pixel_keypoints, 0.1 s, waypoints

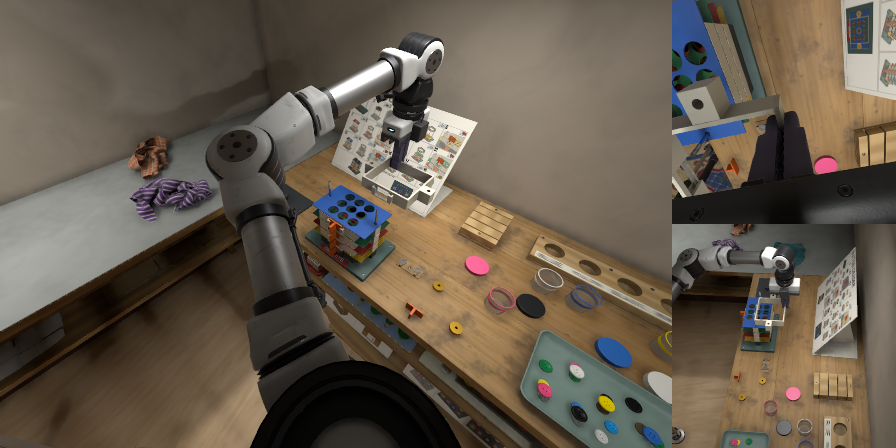R 150 -148 627, 0 68 74, 68 -54 49, 3. Base. Head 10 47. Camera 593, 0 -68 -73

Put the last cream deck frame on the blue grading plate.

R548324481539401487543397482 B500500500 E501500
